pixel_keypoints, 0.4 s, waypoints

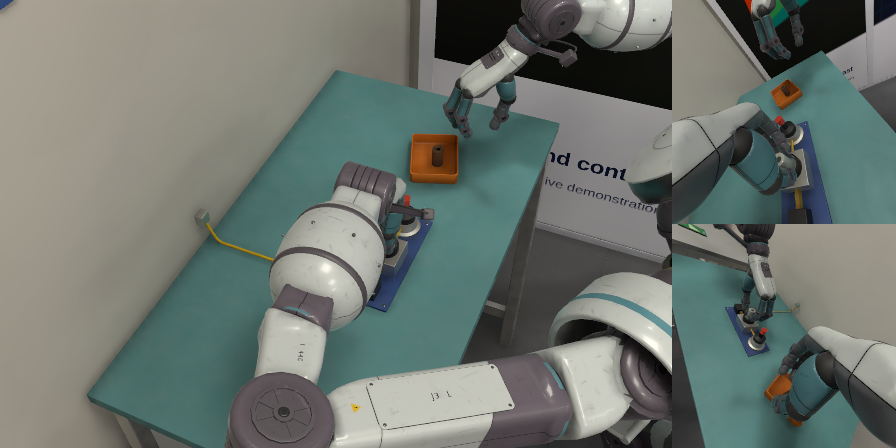R 280 -193 1482, 6 68 73, -98 17 -9, 36, tips 21 30 153, 30 86 154, 5 86 154. L 97 19 1410, 5 68 73, -18 73 -66, 30, tips 23 -32 153, 30 -83 155, 5 -84 155. Camera 1133, -5 -68 -73

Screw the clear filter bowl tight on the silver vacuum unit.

R648274500654348500630354500t500501500i500499500m500500500 L548445499542522505555506493t498471490i499520494m501512496
